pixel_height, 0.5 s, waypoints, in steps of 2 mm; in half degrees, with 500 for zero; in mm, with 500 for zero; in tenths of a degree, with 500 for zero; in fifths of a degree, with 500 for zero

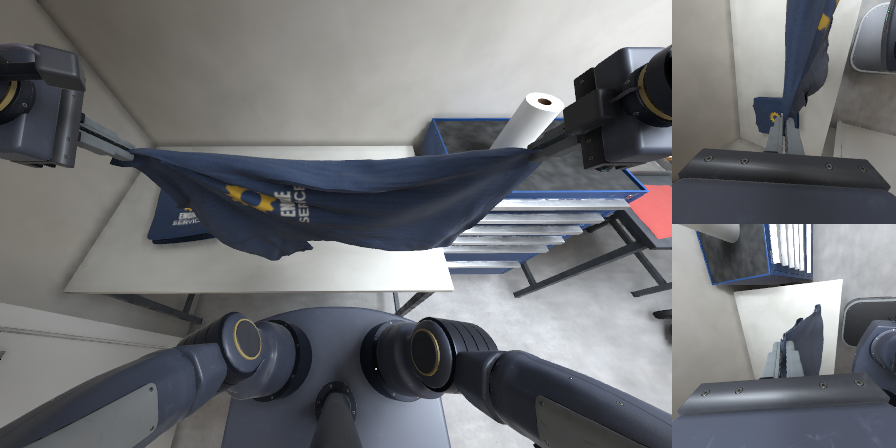R 307 223 274, 0 89 45, 0 45 -89, 6. L -322 222 275, 0 89 45, 0 45 -89, 4. Base. Head 0 57. Camera 1587, 0 84 54, 100 0 0

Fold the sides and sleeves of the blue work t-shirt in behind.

R538199658483500500499 L130199658483500500496
